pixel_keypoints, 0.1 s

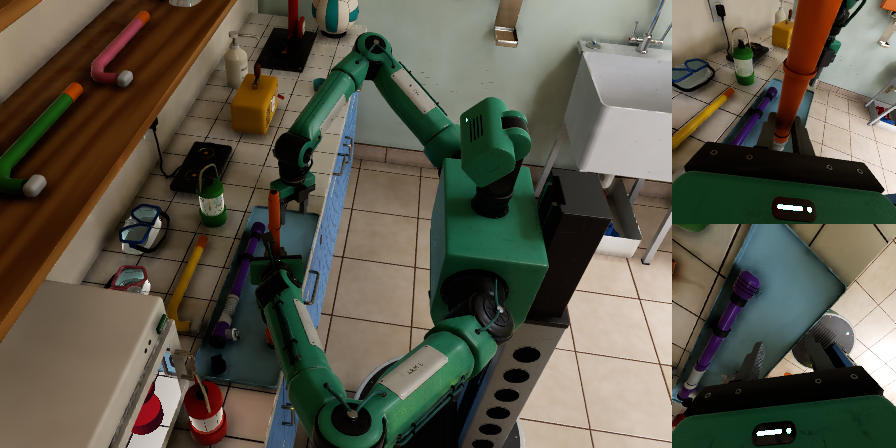R -116 -25 1510, -7 73 68, 77 -39 50, 59. L -141 67 1314, -13 -33 94, 99 -4 13, 22. Camera 2022, 5 -73 -69

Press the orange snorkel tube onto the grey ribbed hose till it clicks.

R456431500444493500468476500 L440579507443547505434547508
